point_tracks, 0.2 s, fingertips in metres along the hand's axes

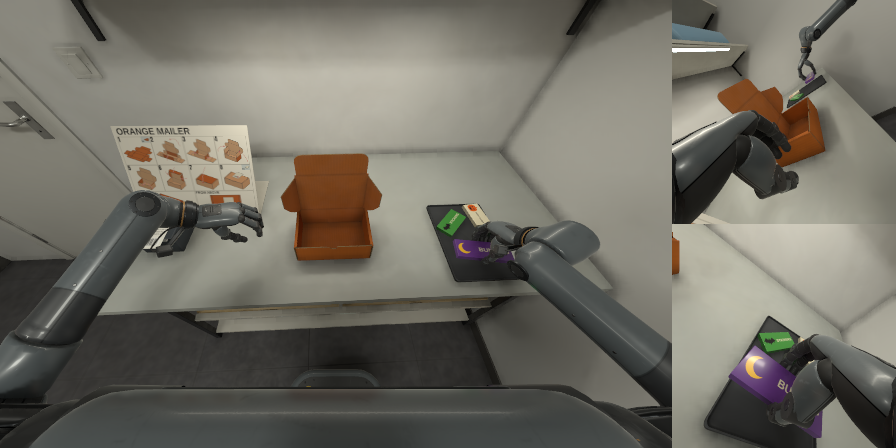R 414 72 633, 0 61 79, 10 -79 61, 52, tips 16 13 124, 27 81 125, 6 81 124, -16 81 121. L -232 29 607, 32 48 81, -88 47 7, 29, tips 17 -24 123, 26 -70 124, 6 -70 125, -15 -70 121. Base. Head 0 52. Camera 1444, 0 -62 -79
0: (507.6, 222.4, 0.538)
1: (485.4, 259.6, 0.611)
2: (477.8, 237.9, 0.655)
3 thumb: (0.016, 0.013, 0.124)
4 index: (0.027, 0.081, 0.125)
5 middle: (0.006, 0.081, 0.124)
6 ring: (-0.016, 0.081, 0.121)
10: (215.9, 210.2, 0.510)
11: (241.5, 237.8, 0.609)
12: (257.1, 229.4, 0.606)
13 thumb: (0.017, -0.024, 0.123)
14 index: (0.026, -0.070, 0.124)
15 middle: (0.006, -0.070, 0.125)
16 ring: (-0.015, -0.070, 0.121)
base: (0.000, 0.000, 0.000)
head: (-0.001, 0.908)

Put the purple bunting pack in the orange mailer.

0: (488.2, 215.6, 0.534)
1: (466.6, 251.6, 0.611)
2: (463.2, 234.8, 0.646)
3 thumb: (0.018, 0.038, 0.119)
4 index: (0.026, 0.068, 0.123)
5 middle: (0.006, 0.074, 0.123)
6 ring: (-0.016, 0.078, 0.121)
10: (216.0, 210.1, 0.510)
11: (241.6, 237.7, 0.610)
12: (257.1, 229.3, 0.606)
14 index: (0.025, -0.070, 0.124)
head: (-0.002, 0.907)
